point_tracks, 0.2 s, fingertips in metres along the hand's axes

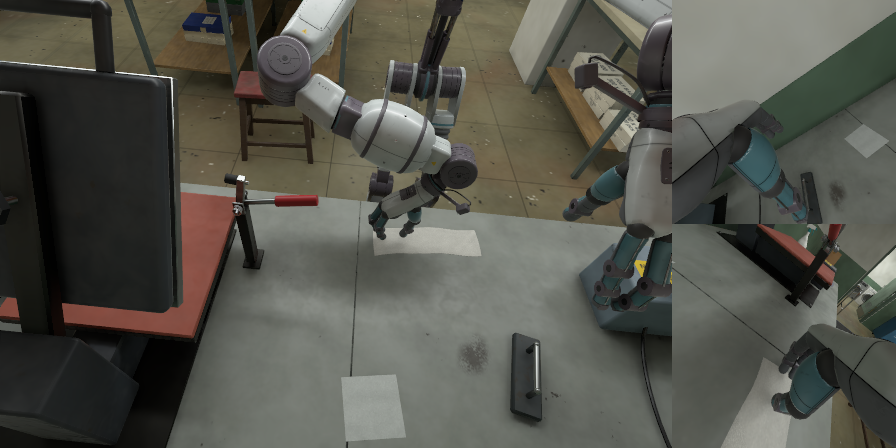R 155 22 984, -5 62 78, -100 0 -6, 36, tips 21 29 153, 30 86 154, 6 86 154. L 348 38 494, -6 62 78, 8 -78 63, 119, tips 22 14 152, 30 -130 154, 6 -130 154. Camera 1574, 6 -62 -78
0: (400.4, 201.5, 0.891)
1: (402.3, 231.0, 0.986)
2: (381.9, 231.1, 0.983)
3 thumb: (0.021, 0.029, 0.153)
4 index: (0.030, 0.086, 0.154)
5 middle: (0.006, 0.086, 0.154)
10: (655.8, 189.4, 0.400)
11: (573.2, 212.1, 0.537)
12: (610.1, 296.5, 0.450)
13 thumb: (0.022, 0.014, 0.152)
14 index: (0.030, -0.130, 0.154)
15 middle: (0.006, -0.130, 0.154)

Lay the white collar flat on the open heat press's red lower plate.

0: (398.3, 206.1, 0.901)
1: (400.5, 235.0, 0.996)
2: (380.3, 234.9, 0.993)
3 thumb: (0.022, 0.029, 0.153)
10: (656.2, 188.8, 0.400)
11: (573.4, 211.6, 0.537)
12: (610.3, 295.9, 0.450)
